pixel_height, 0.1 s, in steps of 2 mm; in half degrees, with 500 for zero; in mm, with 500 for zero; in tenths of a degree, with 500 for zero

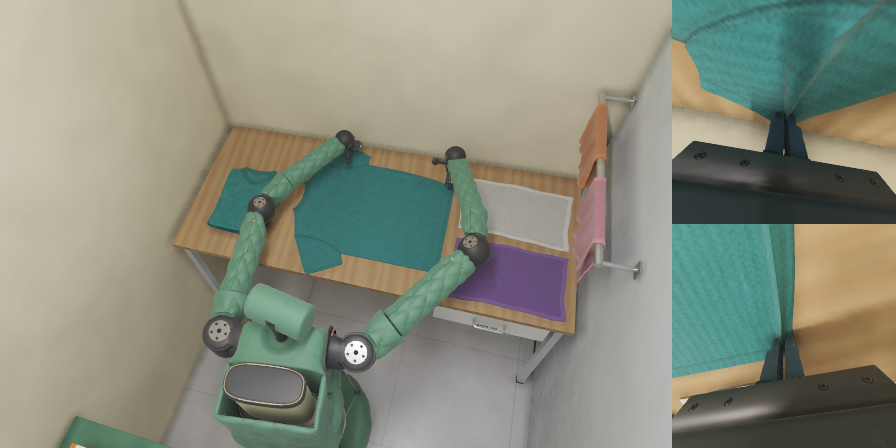R 344 1863 1359, 0 100 0, 28 0 96, 5. L -95 1860 1614, 14 87 48, -96 0 28, 4. Base. Camera 2698, -8 84 54, 100 10 0

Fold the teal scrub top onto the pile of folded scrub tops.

R449185416501500500501 L352148420500500500497
